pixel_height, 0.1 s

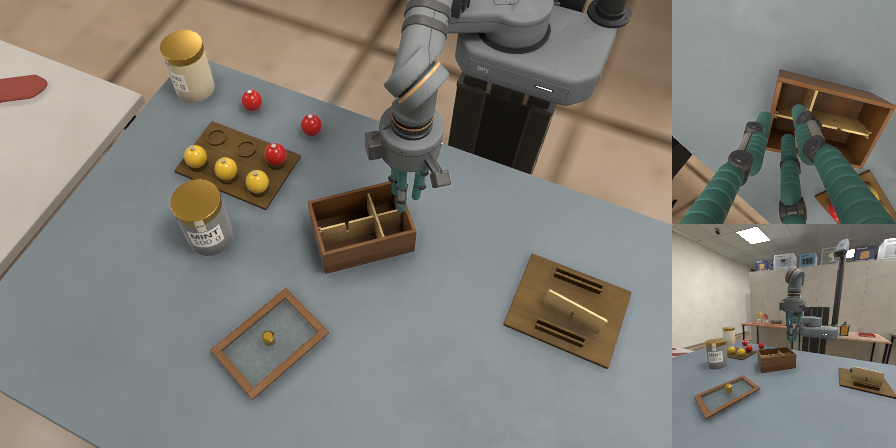R 75 990 650, -1 100 0, -32 -1 -95, 28. Base. Camera 1142, -4 86 51, 100 5 0

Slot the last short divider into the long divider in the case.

R430206154501505499509 B500500500
